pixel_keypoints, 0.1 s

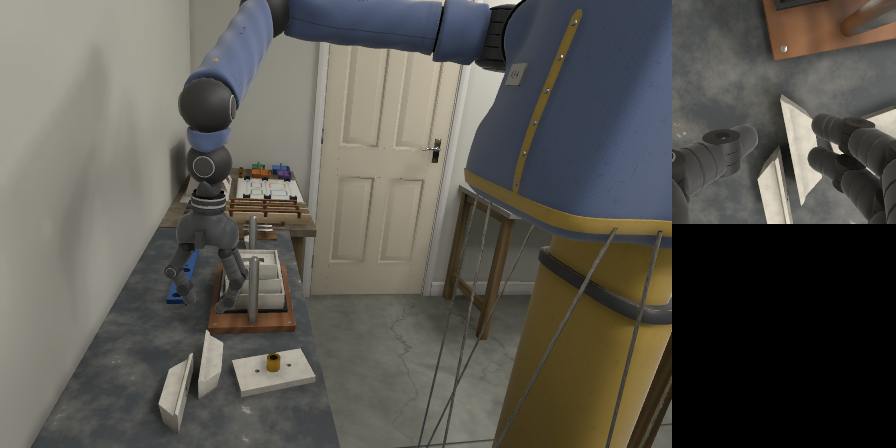R -249 141 828, -12 94 33, 99 13 -1, 42, tips 0 -33 177, 15 31 178, -15 31 178. Camera 551, 9 -94 -33

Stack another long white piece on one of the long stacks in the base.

R379552483357636473394639489t500500500i500500500m500500500
